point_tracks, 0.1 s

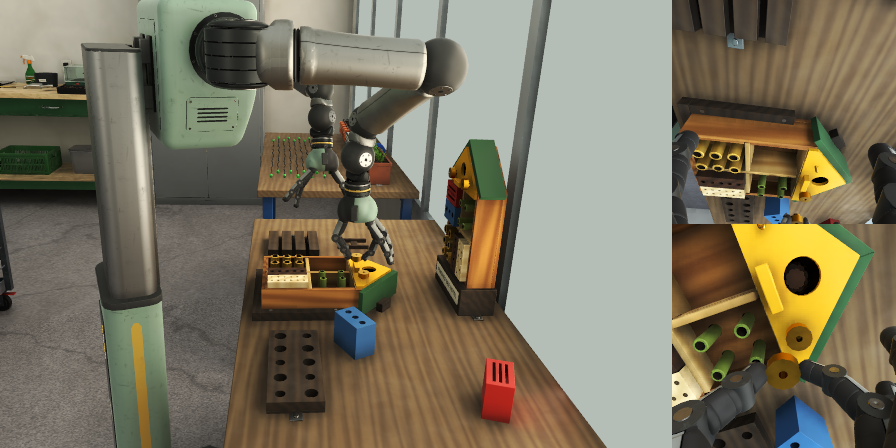R 50 70 1362, 0 95 33, 99 5 -15, 22, tips 0 -21 145, 23 78 144, 0 18 146, -23 80 144. L -36 -62 1604, 1 100 3, 99 -2 15, 126, tips 0 76 145, 23 -102 130, 0 -74 147, -23 -102 129. Base. Camera 659, 4 -94 -33
0: (356.4, 204.2, 1.322)
1: (347.3, 252.2, 1.365)
2: (364.8, 253.2, 1.358)
3: (0.000, -0.021, 0.145)
4: (0.023, 0.078, 0.144)
5: (0.000, 0.018, 0.146)
6: (-0.023, 0.080, 0.144)
10: (321.3, 157.5, 1.601)
11: (347.7, 200.4, 1.616)
12: (295.7, 201.0, 1.593)
13: (0.000, 0.076, 0.145)
14: (0.023, -0.102, 0.130)
15: (0.000, -0.074, 0.147)
16: (-0.023, -0.102, 0.129)
base: (0.000, 0.000, 0.000)

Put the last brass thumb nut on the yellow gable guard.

0: (357.2, 196.4, 1.370)
1: (351.2, 243.1, 1.412)
2: (362.2, 243.4, 1.409)
3: (0.000, -0.011, 0.142)
5: (0.000, 0.002, 0.140)
6: (-0.023, 0.080, 0.145)
10: (321.3, 157.4, 1.600)
11: (347.8, 200.3, 1.615)
12: (295.8, 200.9, 1.593)
13: (0.000, 0.076, 0.144)
14: (0.023, -0.102, 0.129)
15: (0.000, -0.074, 0.146)
